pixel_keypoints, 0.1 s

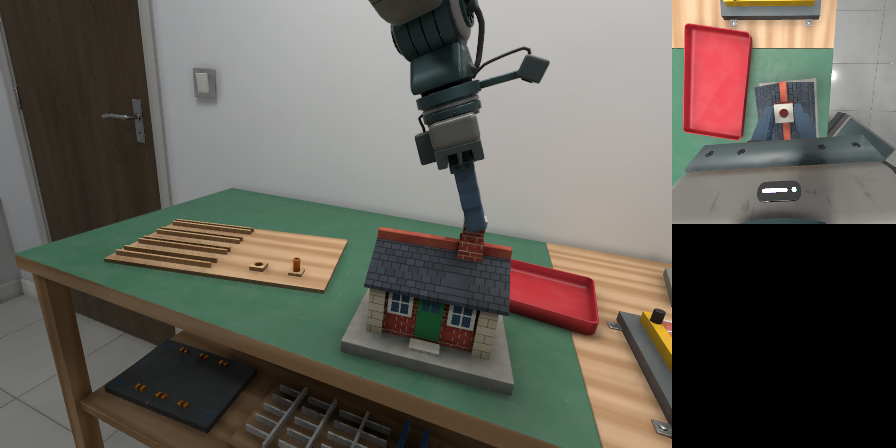R 168 -9 443, 29 93 21, -32 30 -90, 28. Camera 305, 5 -94 -33

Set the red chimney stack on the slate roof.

R615344501636481508637501493
